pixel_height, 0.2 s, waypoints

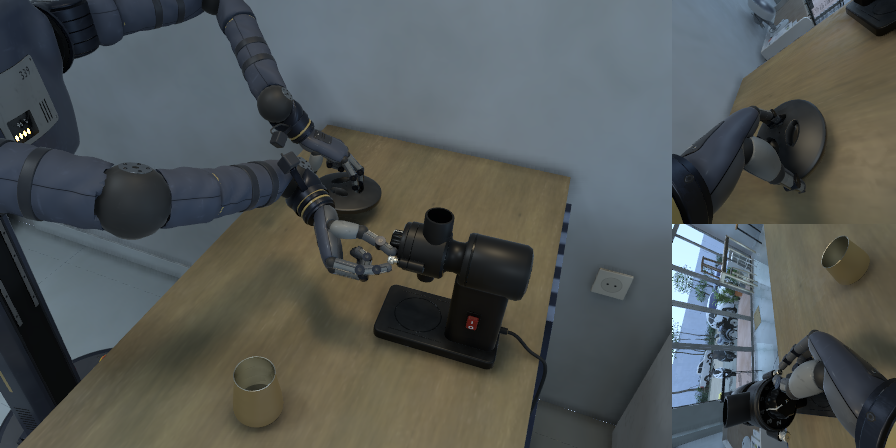R 82 551 621, 94 0 -35, -30 53 -80, 2, tips 15 34 124, 16 59 125, 6 43 74, -10 40 66, -21 39 59. L 3 670 988, 8 100 -1, -99 8 7, 88, tips 15 8 124, 24 -95 125, 6 -97 126, -10 -42 56, -22 -42 51. Base. Camera 717, 1 61 79, 100 -1 0

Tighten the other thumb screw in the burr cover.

R384258168502500499498t500502500i500496500m500500500r500500500l500500500 L332187048500500500485t500480503i500513501m497509500r500500500l501500500 B500500500
